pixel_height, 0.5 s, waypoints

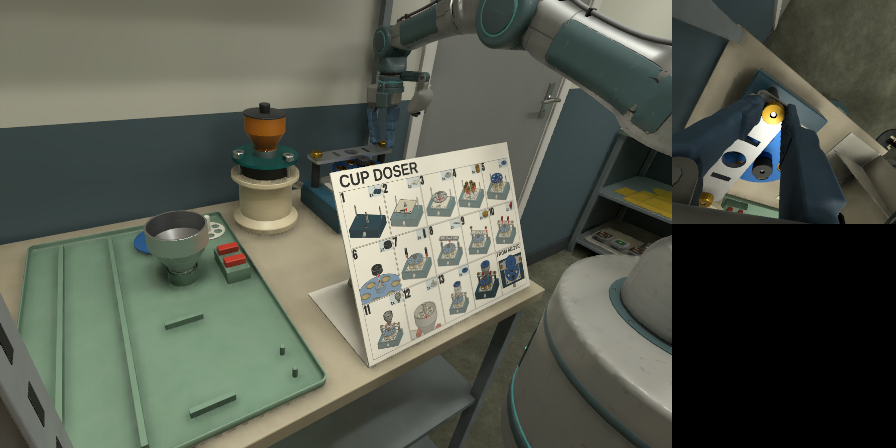R 167 323 1007, 9 99 -6, 80 -11 -59, 26. Base. Camera 483, 4 50 86, 100 -8 0

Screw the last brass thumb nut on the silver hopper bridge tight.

R382142159500633500474
